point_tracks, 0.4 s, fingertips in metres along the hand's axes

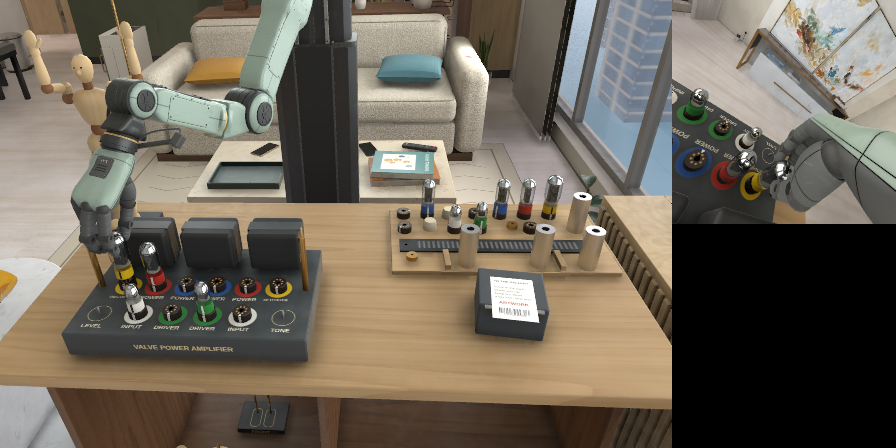R -410 29 978, -9 83 55, -28 51 -81, 26, tips 19 35 148, 31 79 150, 7 80 150, -13 52 68. Base. Camera 703, -4 -84 -53
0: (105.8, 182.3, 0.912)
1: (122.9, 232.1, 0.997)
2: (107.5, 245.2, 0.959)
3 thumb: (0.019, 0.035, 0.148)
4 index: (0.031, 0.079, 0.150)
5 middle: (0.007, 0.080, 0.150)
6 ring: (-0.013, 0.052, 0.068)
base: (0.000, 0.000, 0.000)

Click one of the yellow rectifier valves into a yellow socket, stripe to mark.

0: (107.1, 186.6, 0.917)
1: (121.8, 237.7, 0.996)
2: (111.4, 246.6, 0.971)
3 thumb: (0.023, 0.072, 0.133)
4 index: (0.028, 0.061, 0.144)
5 middle: (0.007, 0.060, 0.141)
